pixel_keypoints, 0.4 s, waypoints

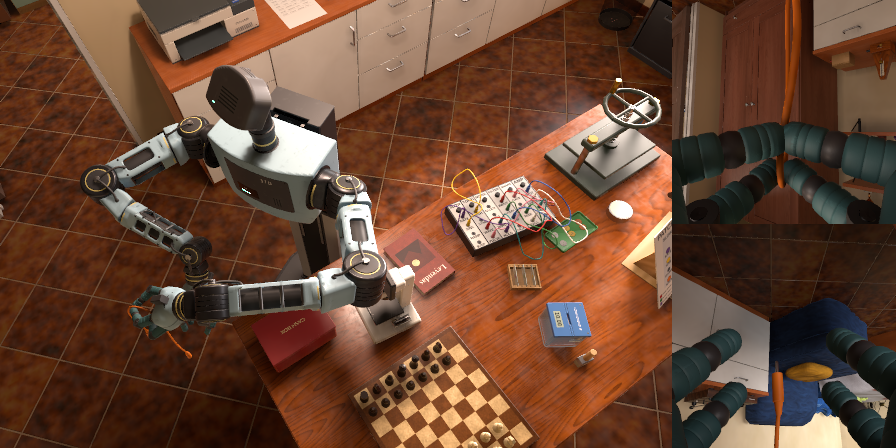R -380 280 1344, -6 94 32, 99 10 -13, 48, tips 19 -32 131, 19 32 131, -19 32 131, -19 -32 131. L -418 189 1049, -82 17 54, -16 85 -51, 0, tips 19 5 109, 19 -6 108, -19 -7 129, -19 6 129. Base. Camera 2265, -6 -52 -85

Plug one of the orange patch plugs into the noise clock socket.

R356603484349660484368663485t500505500i500495500m500495500r500505500 Lt500487489i500518481m500504498r500497499
